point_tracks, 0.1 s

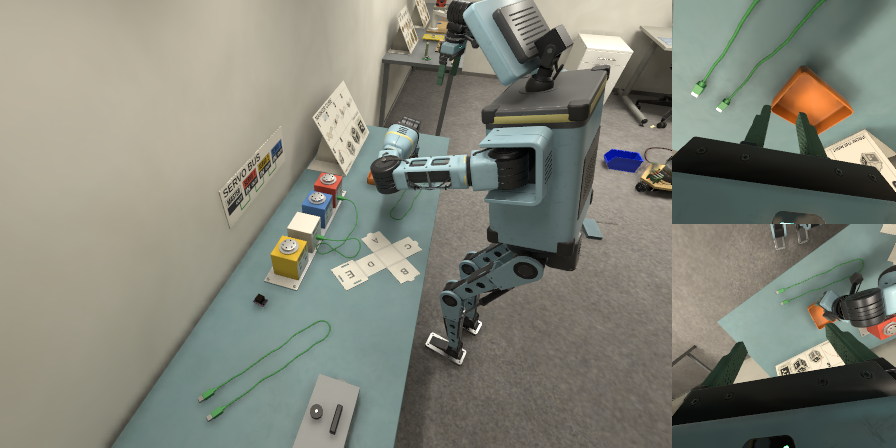R 413 -547 1268, 0 72 69, -61 54 -57, 110. L 270 -250 1449, -2 53 85, -100 6 -6, 36. Base. Camera 914, 0 -73 -69
0: (453.9, 40.4, 1.186)
1: (453.3, 70.7, 1.305)
2: (438.4, 81.0, 1.231)
10: (403.9, 143.6, 1.348)
11: (392.0, 164.5, 1.448)
12: (405.0, 163.8, 1.451)
base: (0.000, 0.000, 0.000)

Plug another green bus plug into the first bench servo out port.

0: (453.9, 40.3, 1.186)
1: (453.3, 70.6, 1.306)
2: (438.4, 80.9, 1.231)
10: (413.9, 138.5, 1.376)
11: (403.3, 158.4, 1.481)
12: (416.4, 159.8, 1.474)
